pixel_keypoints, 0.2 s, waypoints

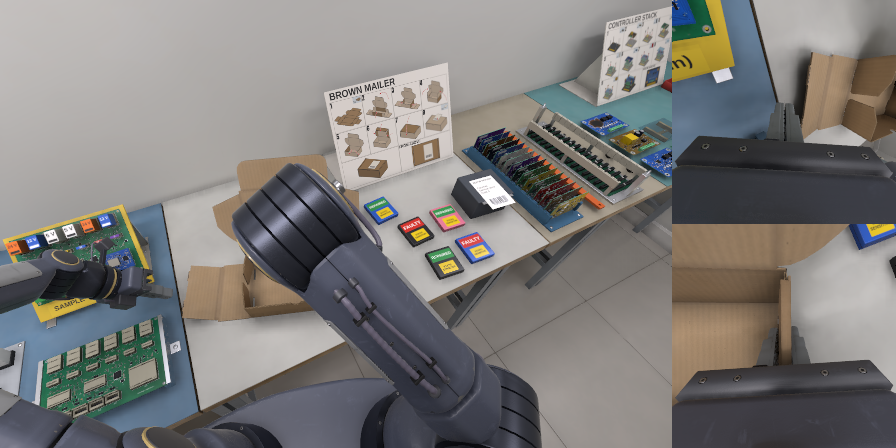R 13 108 819, 2 12 99, 98 -22 0, 15. L -402 164 759, 46 33 82, 87 -37 -34, 1. Base. Head -10 52. Camera 1544, 0 -62 -79

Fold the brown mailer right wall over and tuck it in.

R503567511499566510510562509 L278588501334599499326605502 B500500500 E499500
